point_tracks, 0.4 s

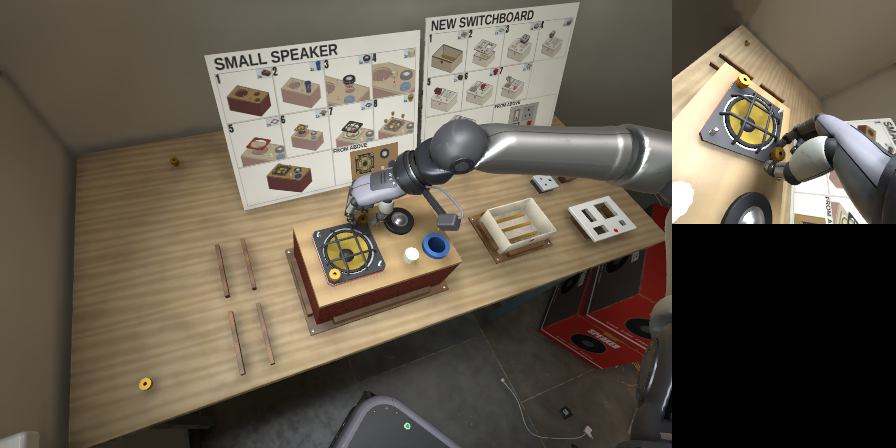R 49 -6 581, -7 52 85, -100 -9 -3, 12, tips 12 22 104, 13 57 106, 6 37 62, -8 34 55. Base. Camera 630, 9 -52 -85
0: (375.7, 174.4, 0.478)
1: (372.8, 220.2, 0.581)
2: (354.1, 218.5, 0.580)
3: (0.012, 0.022, 0.104)
4: (0.013, 0.057, 0.106)
5: (0.006, 0.037, 0.062)
6: (-0.008, 0.034, 0.055)
base: (0.000, 0.000, 0.000)

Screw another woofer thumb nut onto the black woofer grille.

0: (376.0, 173.0, 0.477)
1: (367.9, 212.0, 0.587)
2: (356.5, 223.7, 0.573)
3: (0.012, 0.022, 0.105)
